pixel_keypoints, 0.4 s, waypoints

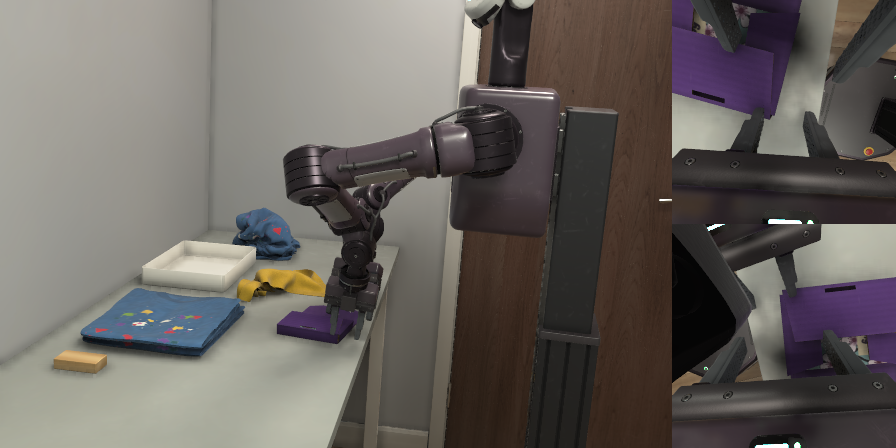R 31 204 1801, -20 95 -25, -94 -12 31, 86. L 22 239 1739, -13 90 42, 98 19 -11, 44. Base. Camera 636, 5 -98 -21

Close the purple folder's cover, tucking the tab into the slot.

R530543519539622526501608536 L516593502521667501497659501 B500500500
